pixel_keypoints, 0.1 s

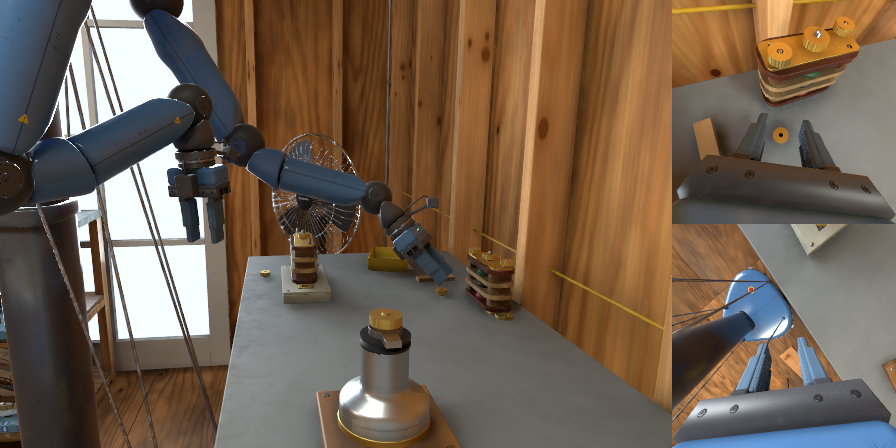R -233 19 881, 5 96 26, 95 4 -30, 38. L 233 109 1073, 65 75 -12, -39 18 -90, 45. Base. Camera 1227, 0 -98 -20

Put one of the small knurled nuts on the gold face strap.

R361415500 L569522503 B500500500
